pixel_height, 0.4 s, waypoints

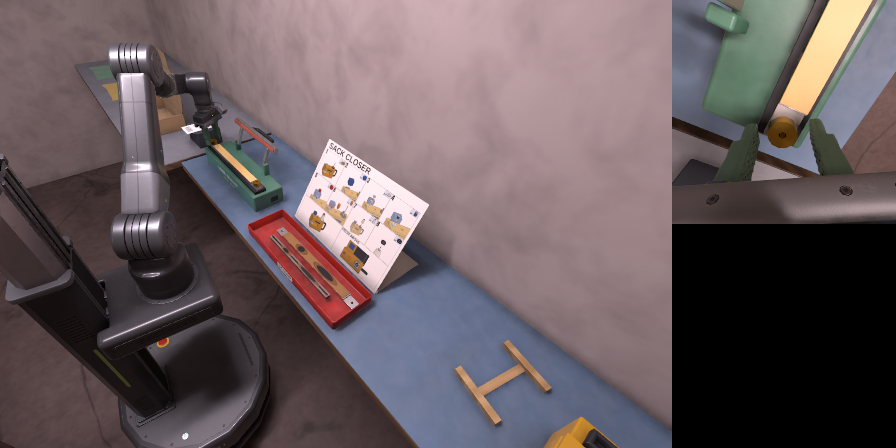R -475 671 1218, 1 100 0, -35 0 -94, 46. Base. Camera 787, 3 68 74, 100 -4 0

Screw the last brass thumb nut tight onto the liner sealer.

R208129165500500500514 B500500500
